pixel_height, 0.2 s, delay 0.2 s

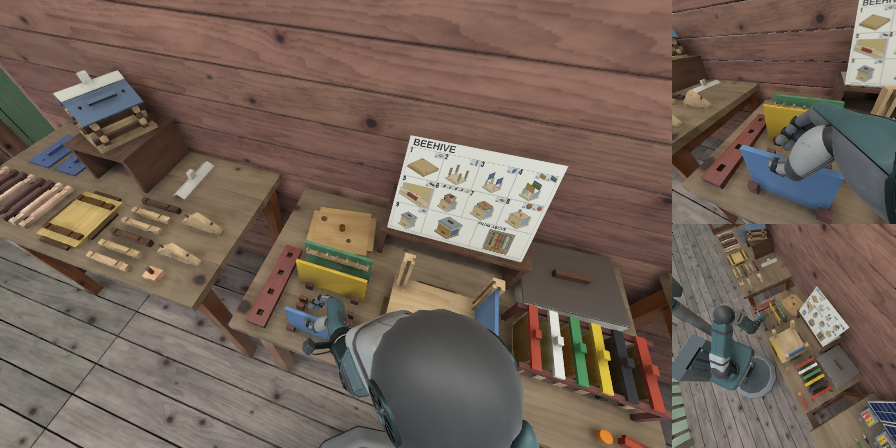R -62 720 264, -65 73 23, 33 -1 94, 22, tips 15 30 123, 21 66 124, 4 67 125. Base. Head 70 53. Camera 873, 0 80 61, 100 0 0

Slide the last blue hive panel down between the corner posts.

R311317128500500500507t500495501i500502501m500502501
